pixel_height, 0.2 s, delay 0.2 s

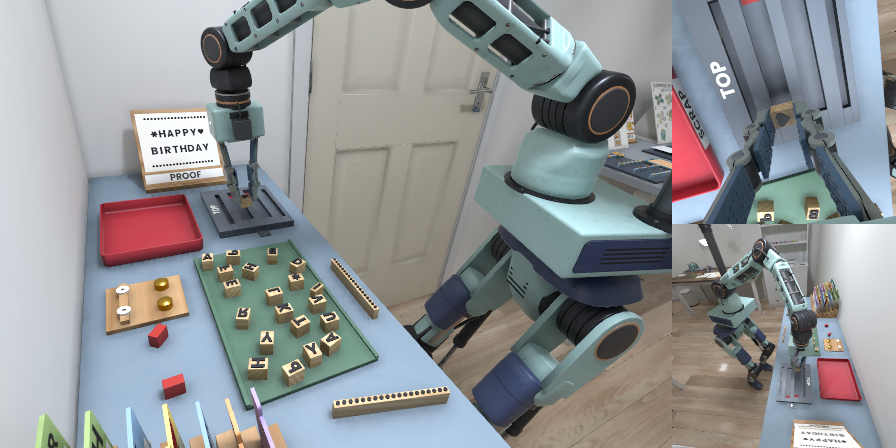R -163 352 745, 8 100 3, 88 -8 46, 23. Base. Camera 427, 4 48 87, 100 -9 0

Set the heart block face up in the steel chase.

R244198059501500500490 B500500500
